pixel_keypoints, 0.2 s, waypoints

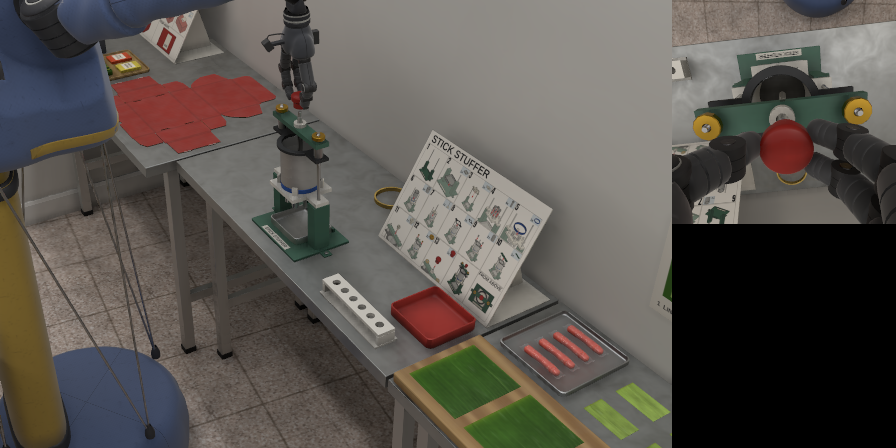R -83 -301 2156, 2 82 58, -38 -53 76, 34, tips 0 -29 177, 15 28 178, -15 28 178. Base. Camera 1330, 1 -83 -56

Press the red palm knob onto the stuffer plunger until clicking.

R460236499466313501460302496t500512497i500492497m500490498 B500500500
